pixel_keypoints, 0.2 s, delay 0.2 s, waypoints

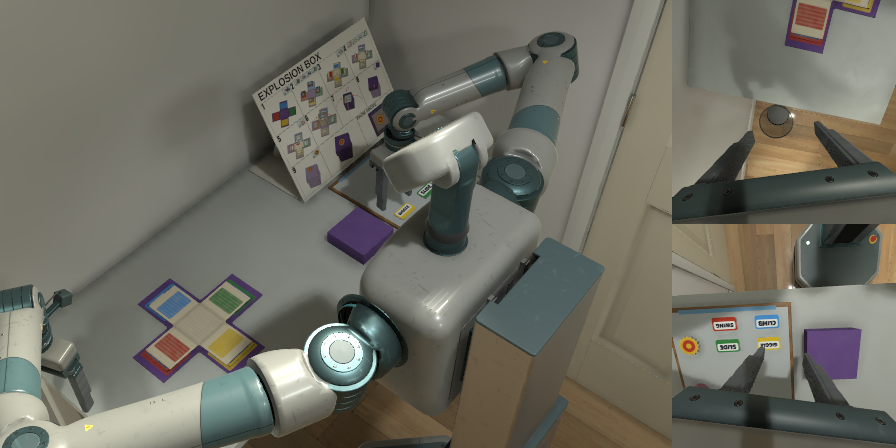R 138 -64 1919, -1 69 72, -78 45 -43, 70. L -514 316 1504, 1 69 73, 94 24 -24, 110. Base. Camera 1431, 0 -68 -73

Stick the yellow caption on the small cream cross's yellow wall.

R572403514580444516558474512 L206697500 B500500500
